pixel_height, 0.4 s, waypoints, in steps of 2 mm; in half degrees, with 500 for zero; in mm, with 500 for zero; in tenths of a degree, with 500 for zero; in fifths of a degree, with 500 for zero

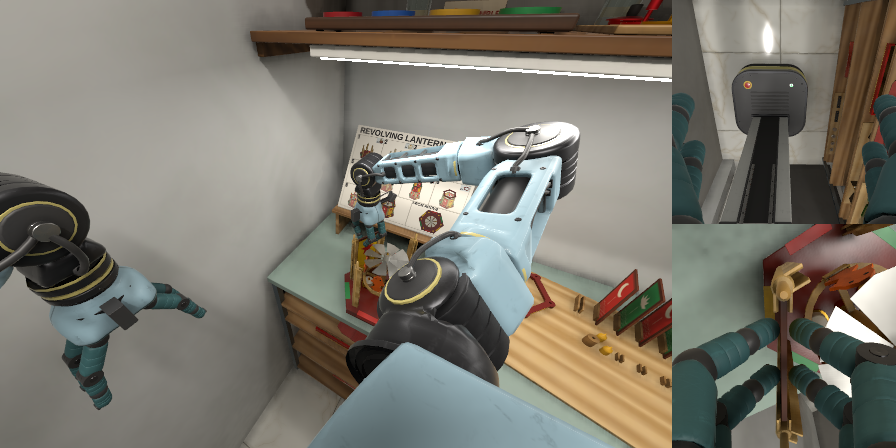R 96 483 525, 9 100 2, 52 -2 -86, 5, tips 19 -10 131, 19 11 130, -19 11 131, -19 -10 131. L -264 344 158, 0 100 0, 50 0 86, 112, tips 19 66 131, 19 -66 131, -19 -66 131, -19 66 131. Base. Head -60 39. Camera 1458, 0 63 77, 100 0 0

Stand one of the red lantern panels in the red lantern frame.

R368234492500499500505t500497500i500502500m500503500r500498500 L147341557 B500500500 E501500
